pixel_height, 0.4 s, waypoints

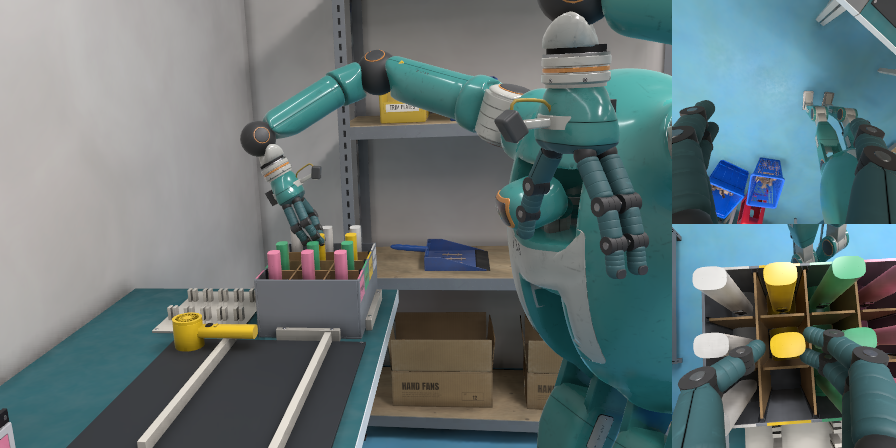R -58 352 1397, 46 88 -12, -19 -3 -98, 34, tips 0 -27 146, 12 26 147, -12 23 146. L 217 181 655, 0 100 0, -34 0 94, 126, tips 0 75 145, 12 -74 147, -12 -74 147. Base. Camera 497, -1 23 97, 100 5 0

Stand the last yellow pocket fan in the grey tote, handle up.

R314222179500500500504t500498500i500501500m500504500 L571240316 B501500500
